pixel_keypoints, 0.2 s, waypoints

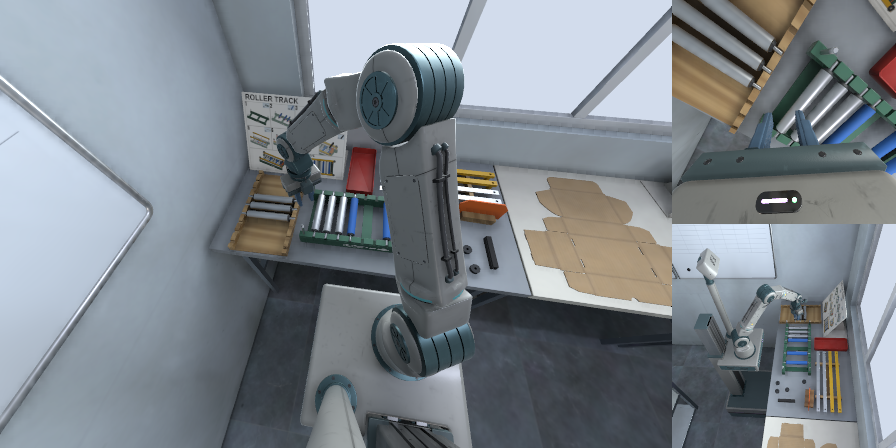R -103 -82 751, 1 53 85, 84 -46 28, 32. Base. Camera 731, 0 -52 -85

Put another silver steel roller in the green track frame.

R447423502448468497459454506 B500500500
